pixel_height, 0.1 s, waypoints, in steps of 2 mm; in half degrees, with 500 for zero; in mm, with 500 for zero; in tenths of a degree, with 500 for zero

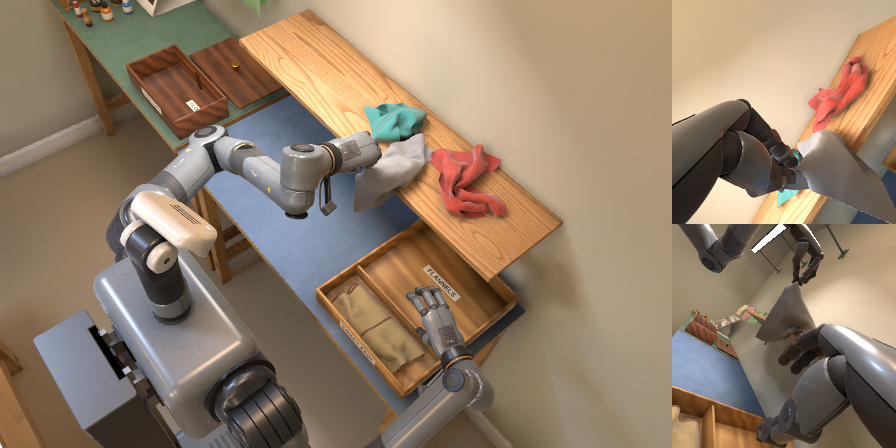R 241 1168 571, -23 71 67, -21 -71 67, 70, tips 17 4 124, 27 89 125, 6 90 125, -16 90 121. L 110 939 810, 18 83 52, -85 40 -34, 0, tips 13 -37 124, 24 -50 125, 6 -51 125, -13 -47 121. Base. Camera 2259, 4 82 57, 100 -5 0

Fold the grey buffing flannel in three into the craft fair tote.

R417312546500500500499t500500500i500500500m500500500r500500500 L360169653499501501500t507472488i498517493m500508496r500499500 B500500500
